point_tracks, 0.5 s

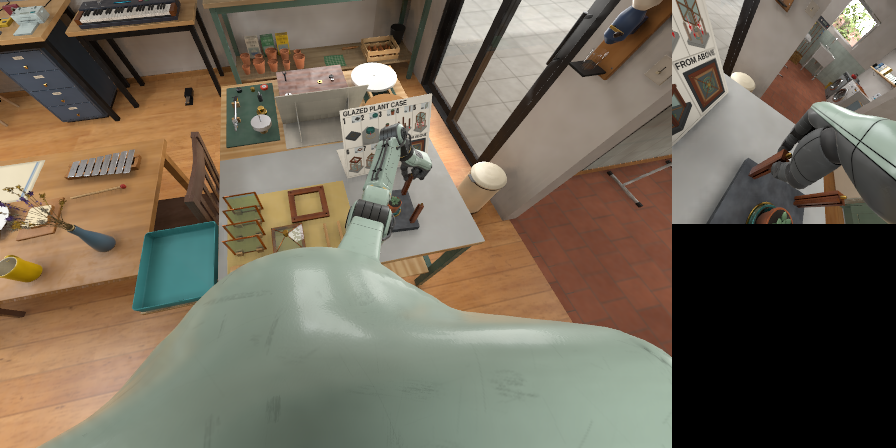R 304 -192 981, 2 50 87, 99 -12 4, 5, tips 20 38 149, 21 70 151, 8 54 76, -13 52 67. Camera 934, 0 -46 -89
0: (418.2, 153.4, 0.877)
1: (407.1, 176.0, 0.980)
2: (413.1, 175.3, 0.981)
3: (0.020, 0.038, 0.149)
4: (0.021, 0.070, 0.151)
5: (0.008, 0.054, 0.076)
6: (-0.013, 0.052, 0.067)

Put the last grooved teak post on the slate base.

0: (417.6, 155.0, 0.884)
1: (406.9, 177.1, 0.987)
2: (412.2, 176.5, 0.988)
3: (0.020, 0.038, 0.148)
4: (0.021, 0.070, 0.150)
5: (0.008, 0.053, 0.076)
6: (-0.013, 0.051, 0.068)
